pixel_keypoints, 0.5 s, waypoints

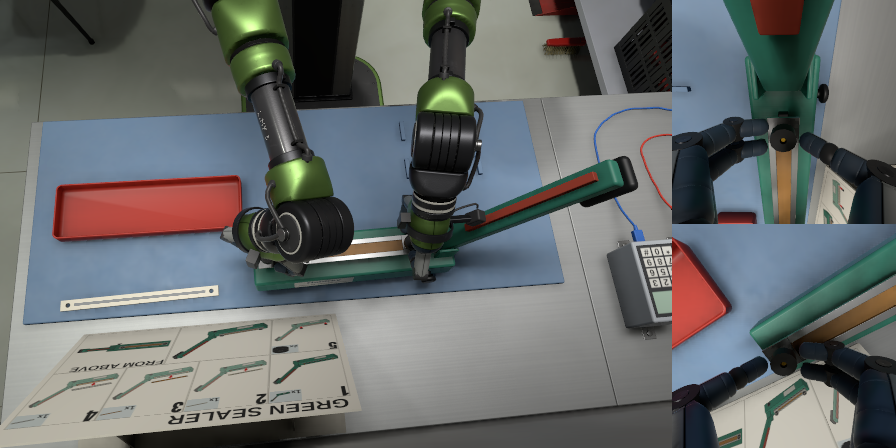R -109 53 826, -7 32 95, 94 34 -5, 30, tips 0 -24 129, 12 23 131, -12 23 131. L 125 32 849, -6 32 95, 1 95 -32, 30, tips 0 24 130, 12 -23 130, -12 -23 130. Base. Camera 1756, 6 -32 -95

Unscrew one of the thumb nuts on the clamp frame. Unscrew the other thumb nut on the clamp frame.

R426516500421543500443555500t500506500i500495500m500495500 L591492501575543503573509499t500494500i500505500m500505500
